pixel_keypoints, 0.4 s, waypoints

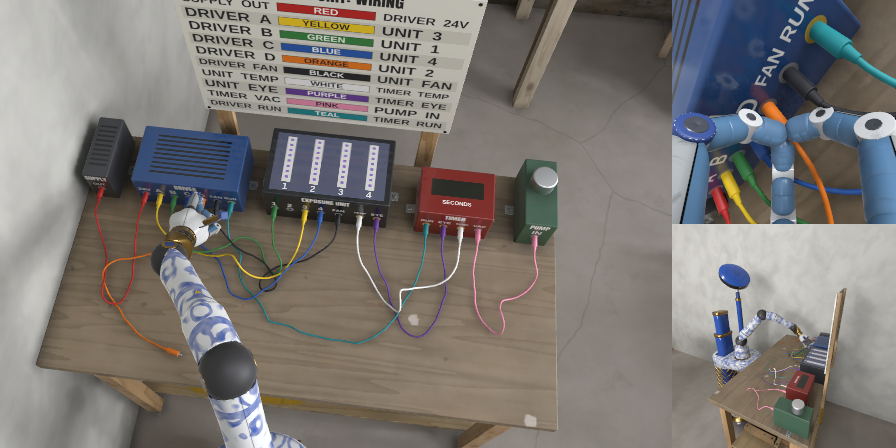R -316 -35 1584, 7 -43 90, -7 90 43, 2, tips 0 -7 130, 9 5 132, -9 4 133. Base. Camera 1478, 0 -42 -91

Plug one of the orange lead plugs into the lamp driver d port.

R350513494364469492364490497t500491503i506503500m496503500
